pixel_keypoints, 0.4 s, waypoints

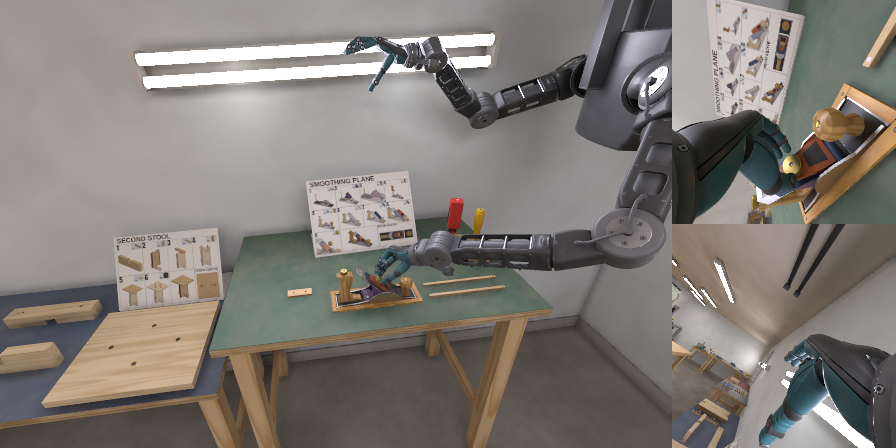R 70 -440 869, -78 59 19, -61 -66 -44, 96, tips 15 -12 123, 21 106 124, 4 106 125, -13 107 122. L 143 161 946, -65 71 28, 14 47 -87, 30, tips 15 -24 124, 24 -69 125, 6 -69 125, -10 -44 56. Base. Camera 680, -5 -88 -47

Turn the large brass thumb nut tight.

R558225500535295501512242501t500500500i500500500m500500500r500500500 L573537500549583518541568482t500499500i500500500m500500500r500500500
